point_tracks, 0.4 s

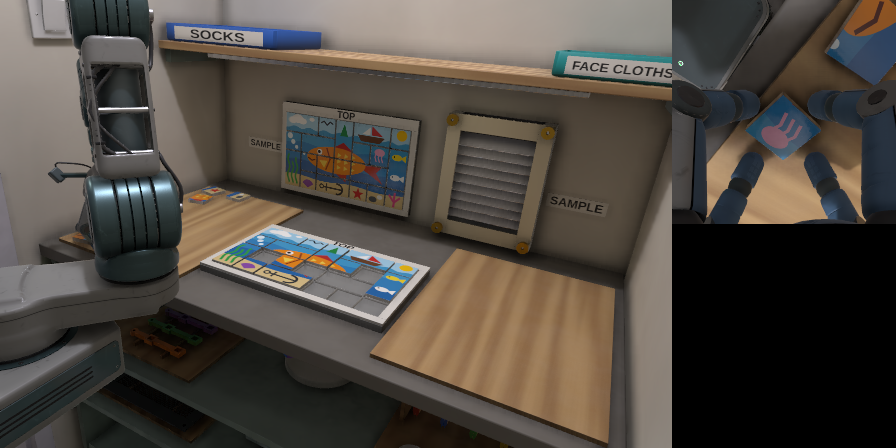R -435 31 989, -5 93 37, 56 -28 78, 59, tips 0 -39 158, 39 0 157, 0 39 158, -39 0 158. Base. Camera 455, 6 -93 -37
0: (111.4, 181.0, 0.944)
1: (99.9, 244.5, 0.958)
2: (135.6, 232.4, 1.019)
3: (0.000, -0.039, 0.158)
4: (0.039, 0.000, 0.157)
5: (0.000, 0.039, 0.158)
6: (-0.039, 0.000, 0.158)
base: (0.000, 0.000, 0.000)

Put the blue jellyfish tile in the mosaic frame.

0: (111.8, 184.5, 0.946)
1: (104.2, 246.4, 0.966)
2: (132.5, 236.7, 1.016)
3: (0.000, -0.030, 0.157)
4: (0.030, 0.000, 0.157)
5: (0.000, 0.030, 0.158)
6: (-0.030, 0.000, 0.157)
